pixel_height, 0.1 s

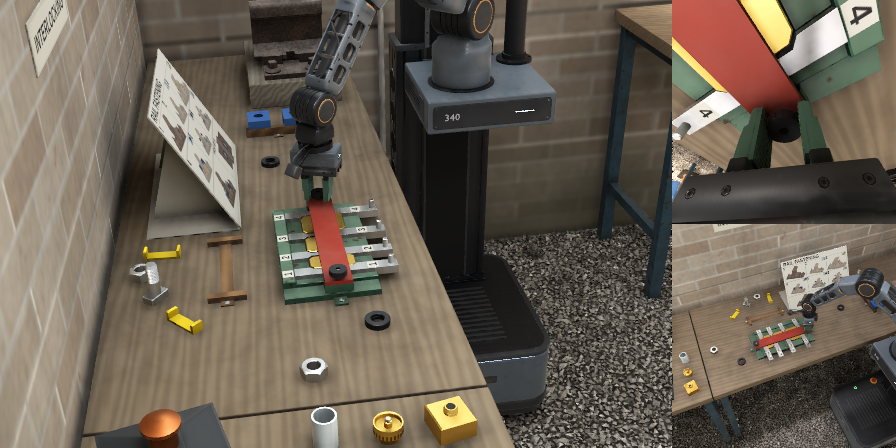R -73 821 1596, 0 100 0, -97 0 25, 29. Base. Camera 874, -2 49 87, 100 4 0

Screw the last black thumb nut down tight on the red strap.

R318191053501558500472 B500500500
